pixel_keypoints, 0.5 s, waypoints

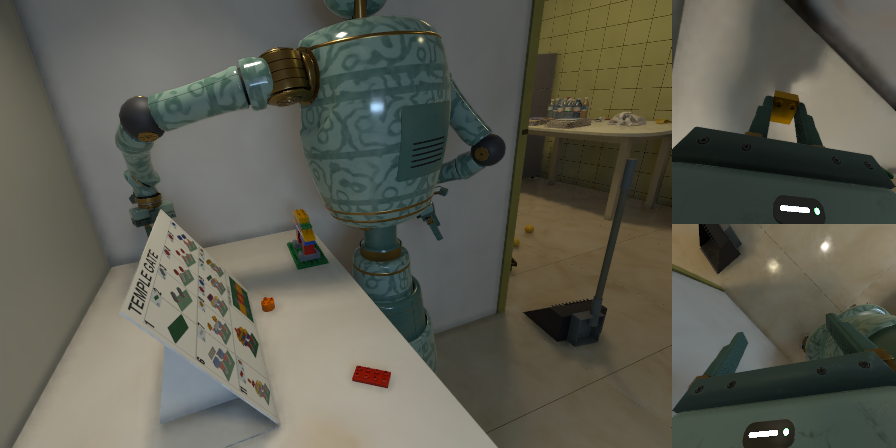R 379 21 1256, 52 82 25, -20 40 -89, 110. L -542 57 1046, 7 93 37, 73 -30 62, 30. Base. Camera 1240, -8 -93 -37

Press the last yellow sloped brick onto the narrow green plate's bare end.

R586467500 L319466494336519490322525497 B500500500
